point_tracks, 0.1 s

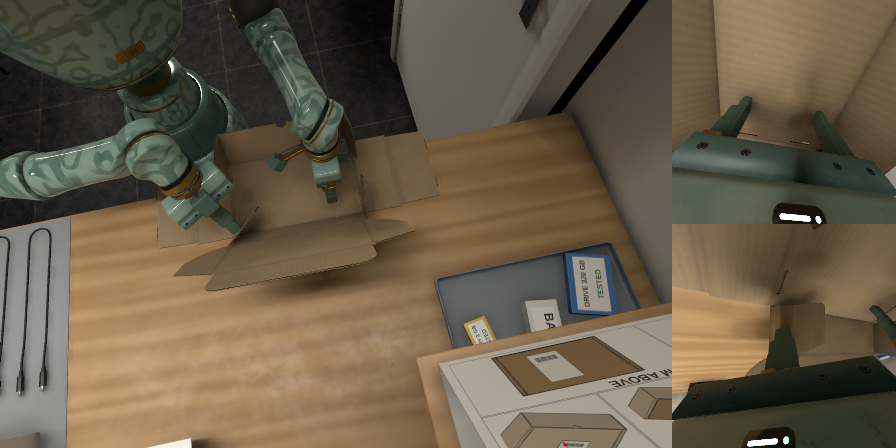R -195 4 770, 43 56 71, 72 -68 10, 0. L -17 -96 845, 7 33 94, -18 -93 34, 86. Base. Camera 1578, -6 -33 -94
0: (187.4, 185.0, 0.684)
1: (227.1, 228.6, 0.769)
2: (235.0, 221.3, 0.771)
10: (320.9, 146.7, 0.732)
11: (322.4, 153.9, 0.862)
12: (331.1, 199.4, 0.827)
base: (0.000, 0.000, 0.000)

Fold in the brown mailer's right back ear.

0: (199.3, 190.8, 0.693)
1: (236.9, 233.6, 0.777)
2: (244.8, 226.4, 0.779)
10: (320.6, 148.4, 0.738)
11: (322.1, 155.2, 0.869)
12: (330.6, 200.6, 0.833)
